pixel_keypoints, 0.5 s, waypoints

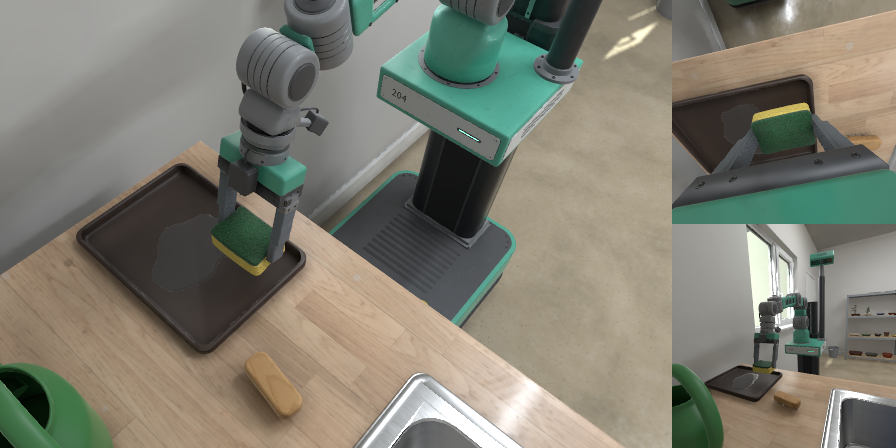R -124 14 826, -22 74 63, 78 52 -34, 86. Camera 748, 6 -61 -79

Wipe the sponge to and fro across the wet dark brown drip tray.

R417421526383490523431546524
